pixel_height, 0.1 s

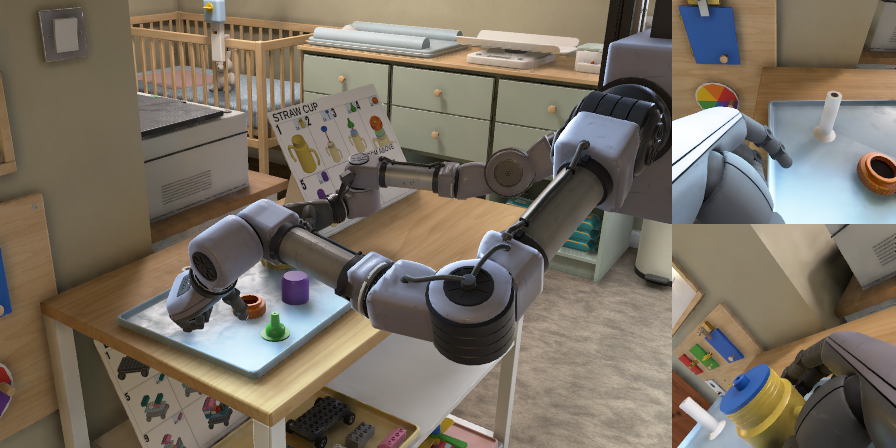R -107 569 1328, -36 28 -89, -93 0 37, 53, tips 16 13 124, 24 81 125, 5 81 125, -14 80 122, -34 77 110. L -177 547 982, 29 82 49, 93 -14 -33, 40, tips 15 -9 124, 24 -84 126, 5 -43 74, -11 -40 66, -27 -38 60. Base. Camera 631, 0 38 93, 100 -1 0

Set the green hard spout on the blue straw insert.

R279237063500500500485t500508500i500497500m500496500r500499500l500500500 L241304086500500500501t500501500i500500500m500500500r500500500l500500500 B500500500
